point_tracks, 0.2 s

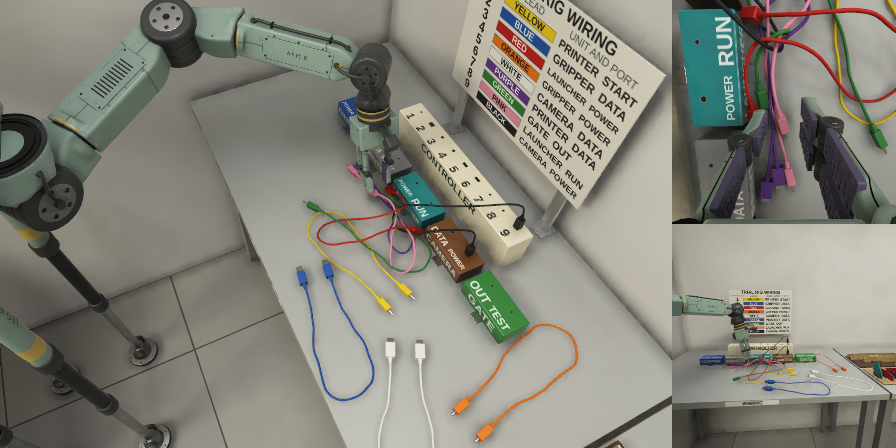R 86 -98 1065, 10 74 67, -92 33 -23, 32. Base. Camera 896, 0 -57 -82
0: (373.4, 127.5, 0.984)
1: (386.9, 172.9, 1.071)
2: (364.8, 180.5, 1.059)
base: (0.000, 0.000, 0.000)

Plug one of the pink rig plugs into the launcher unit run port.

0: (371.4, 131.8, 0.989)
1: (385.3, 174.0, 1.080)
2: (365.3, 184.3, 1.064)
